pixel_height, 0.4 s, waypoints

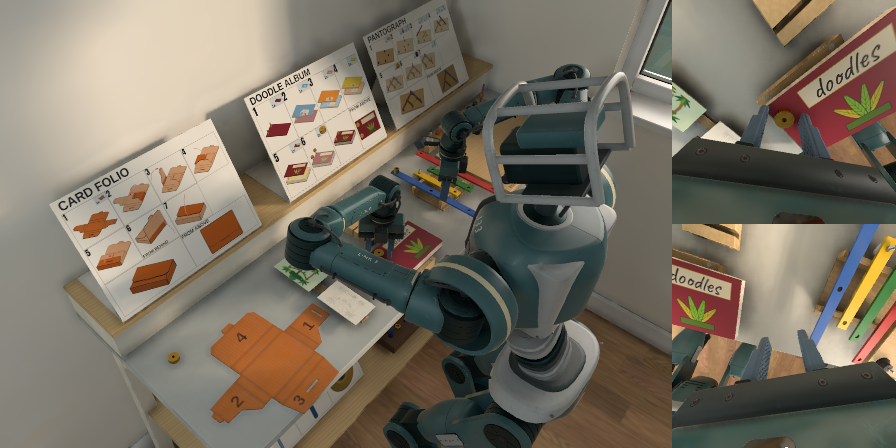R 298 1020 1194, -1 100 0, 20 0 98, 38. L 116 1085 1027, 0 100 1, 100 0 -5, 42. Base. Camera 1156, 0 69 72, 100 -1 0

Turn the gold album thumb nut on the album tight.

R443190136 L378251070500399500500
